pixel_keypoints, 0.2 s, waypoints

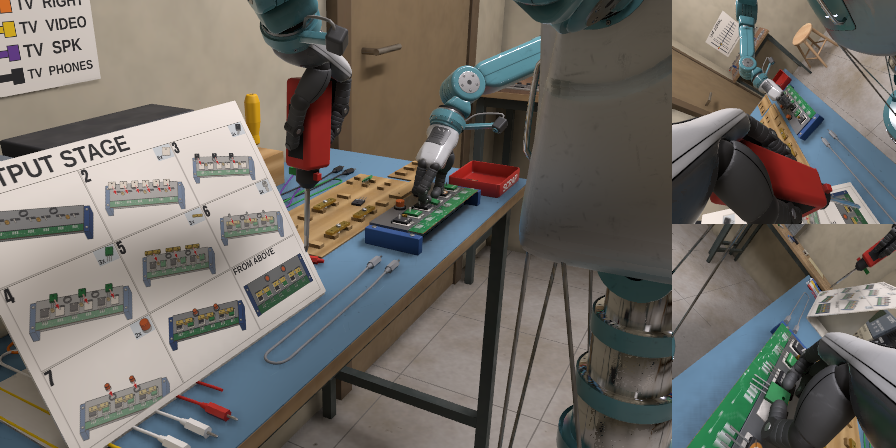R 167 -38 1203, -12 92 37, -52 26 -81, 7, tips 18 30 106, 18 61 108, 6 44 73. L -23 -108 819, -14 88 45, -51 33 -80, 35, tips 2 -13 123, 22 -61 125, 3 -66 126. Base. Camera 453, -1 -93 -37

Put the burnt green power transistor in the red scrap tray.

R602369499593464497589468502t500506498i501494497m500500497 L494221499472372507489362492t504475496i499512495m500509497 B500500500
